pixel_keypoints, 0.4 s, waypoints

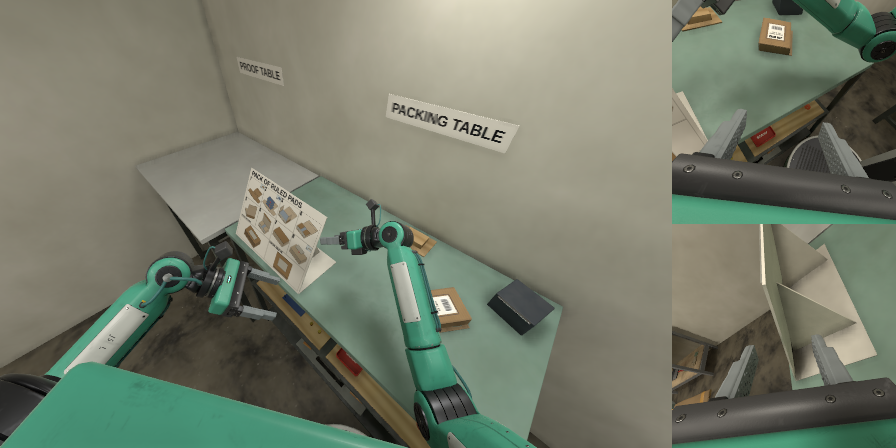R -14 47 729, -80 7 60, 60 -7 80, 60. L -149 170 556, 81 37 44, 8 68 -73, 80. Base. Camera 1652, 0 -72 -69

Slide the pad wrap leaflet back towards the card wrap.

R504521565465525563482520557 L383587500 B500500500
